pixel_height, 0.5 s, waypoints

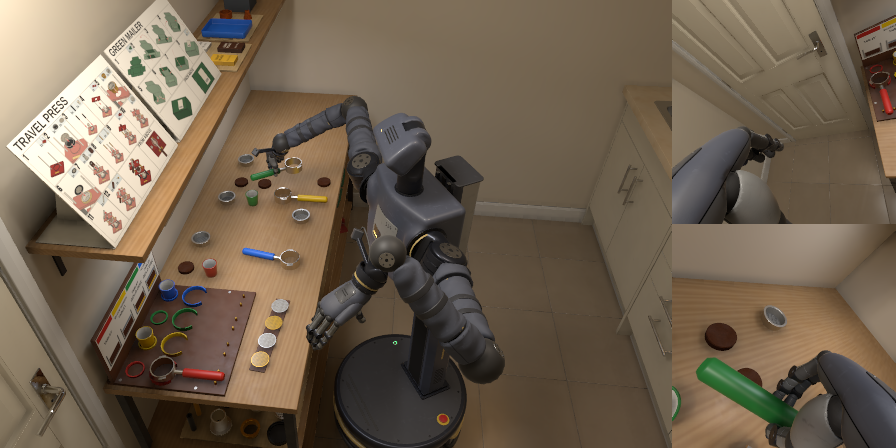R -267 1338 1852, 0 100 1, -39 -1 92, 21, tips 15 27 124, 24 62 126, 6 63 125, -10 42 56, -22 42 51. L -7 955 746, 0 100 0, 92 0 40, 96, tips 15 12 123, 21 -106 124, 4 -106 125, -13 -107 122, -28 -104 102. Base. Camera 1440, -1 66 75, 100 1 0

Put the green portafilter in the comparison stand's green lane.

R263190102499443500485t502522493i498487496m499490496r499502499l500500500 L336327485500500500500 B500500500
